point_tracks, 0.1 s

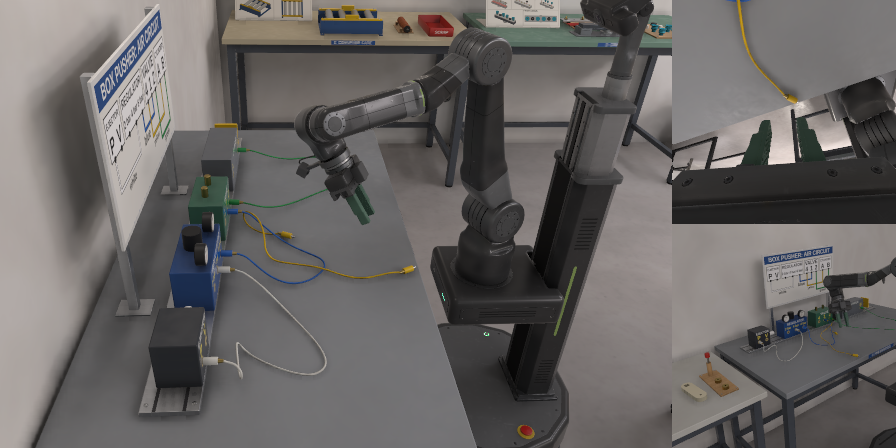R 66 -21 1257, 47 82 33, 30 -50 81, 29. Base. Camera 791, 3 -85 -53
0: (339.2, 166.4, 1.217)
1: (362.4, 218.8, 1.237)
2: (368.1, 207.9, 1.277)
base: (0.000, 0.000, 0.000)

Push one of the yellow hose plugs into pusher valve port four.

0: (344.1, 173.9, 1.207)
1: (371.5, 223.8, 1.234)
2: (373.3, 212.1, 1.275)
